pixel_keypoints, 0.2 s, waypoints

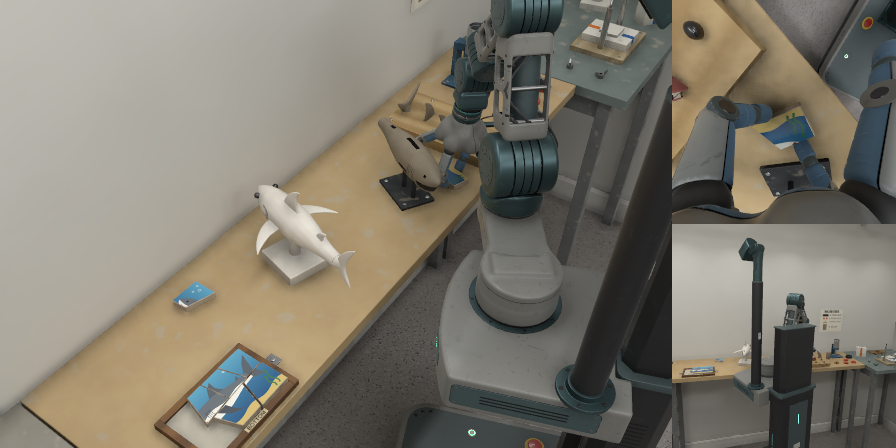R 257 -112 1663, -7 70 71, -58 55 -60, 44, tips 0 -32 157, 119 0 142, 0 31 157, -120 0 142. Base. Camera 1058, -1 -74 -67

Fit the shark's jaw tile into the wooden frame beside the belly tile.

R625356496620412494609428499t500510497i493500505m500485495r507500505 B500500500
